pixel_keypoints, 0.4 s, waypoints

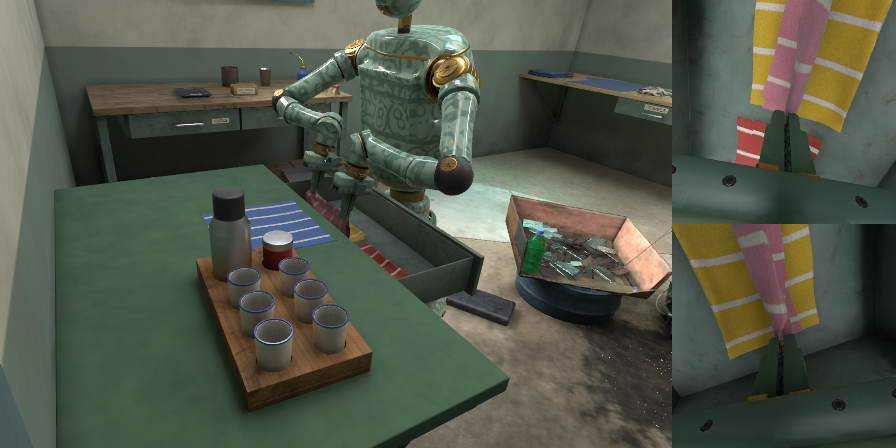R -70 -111 1419, -25 91 33, -84 -3 -55, 3. L 26 -27 1273, -24 91 35, 83 1 55, 2. Base. Camera 1297, 6 -89 -45

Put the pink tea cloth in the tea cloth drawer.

R493403516485455511482455515 L526436518516492513512492517 B500500500
